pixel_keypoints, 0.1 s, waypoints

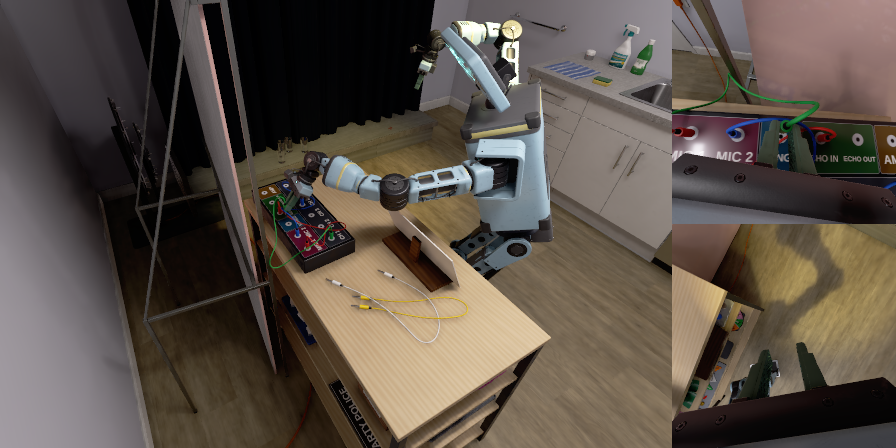R 386 -656 1839, -23 66 71, 36 -62 69, 33. L -182 -66 1473, -54 76 37, -38 -61 70, 13. Base. Camera 1086, 0 -75 -66

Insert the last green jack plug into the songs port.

R591255500579294501582288500 L468443512451478509452482515 B500500500
